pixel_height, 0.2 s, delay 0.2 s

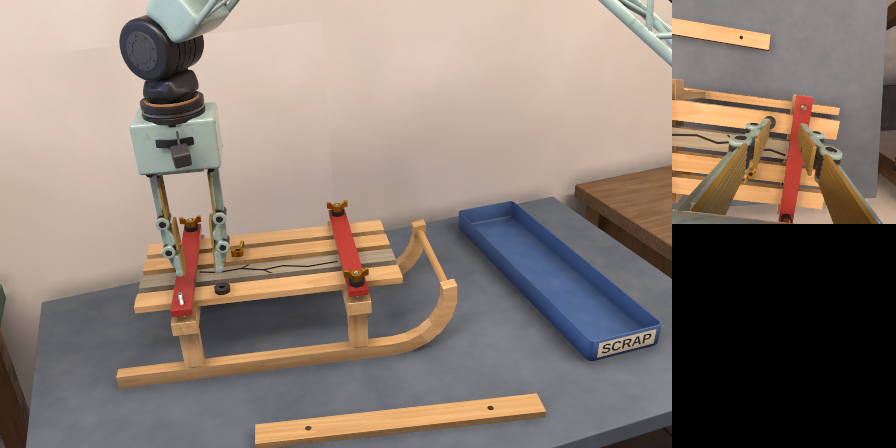R -250 548 939, 0 100 -1, -99 0 -11, 48. Base. Camera 764, -3 47 88, 100 5 0

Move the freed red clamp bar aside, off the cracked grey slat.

R177258217501498500500 B500500500
